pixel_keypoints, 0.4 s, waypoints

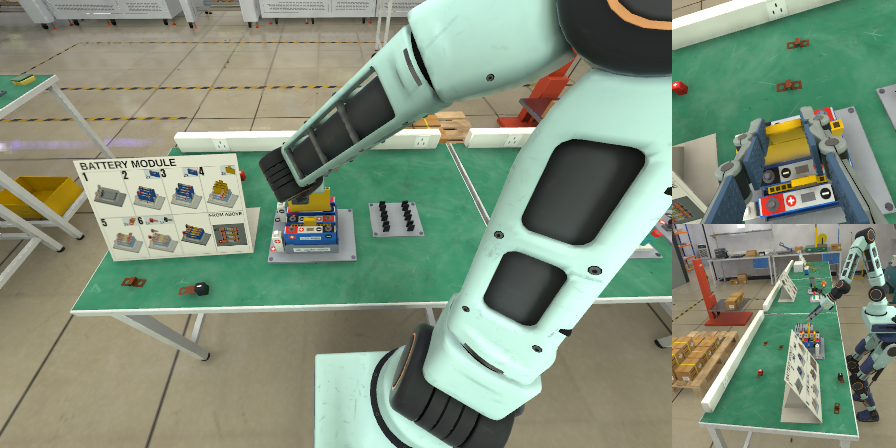R -74 -108 653, -2 -13 99, 100 -2 2, 35. Base. Camera 1488, 0 -62 -78

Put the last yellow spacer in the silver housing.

R468461588464459573481459572
